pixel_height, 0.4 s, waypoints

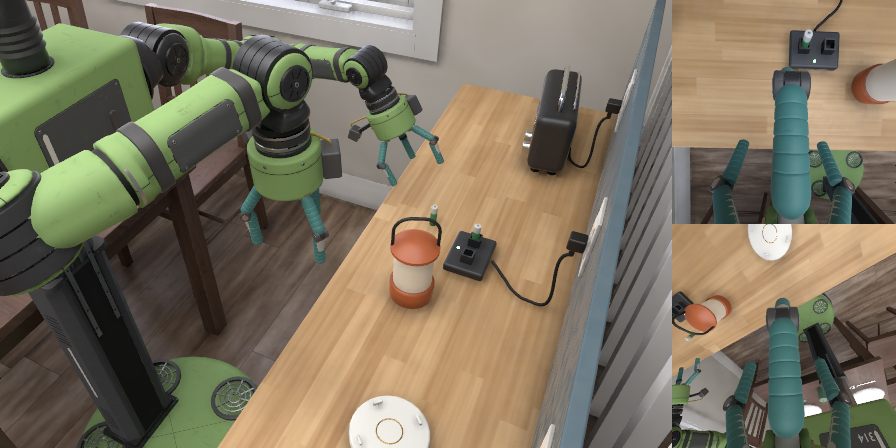R -63 497 526, 4 100 0, -42 2 -91, 91. L 144 686 919, 45 87 -23, -1 -25 -97, 102. Camera 823, -2 67 74, 100 3 0

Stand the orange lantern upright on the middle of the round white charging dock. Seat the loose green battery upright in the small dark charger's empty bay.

R376215257504477466469 L416167136500500500500
